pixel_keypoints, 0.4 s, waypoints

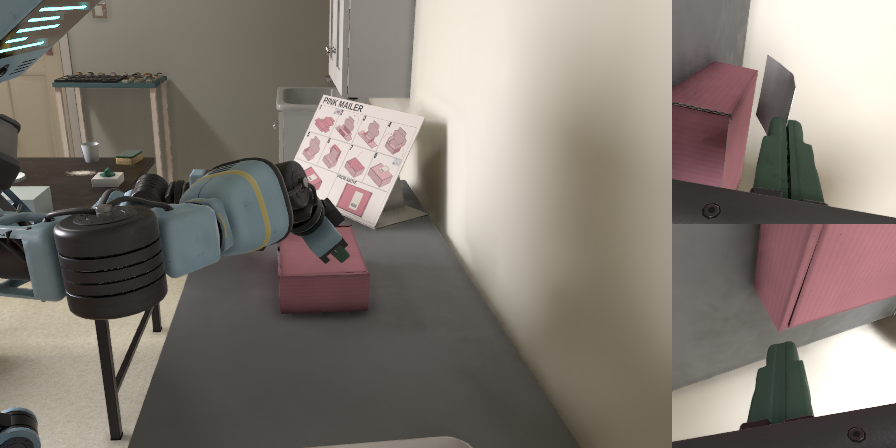R 8 50 1021, 44 48 76, -47 -60 65, 0. L -186 -52 1294, 100 4 7, 7 -93 -36, 0. Base. Camera 538, 2 -94 -35

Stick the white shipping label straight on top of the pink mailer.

R470490500506548500501537500 L379489417441484422441502425 B500500500
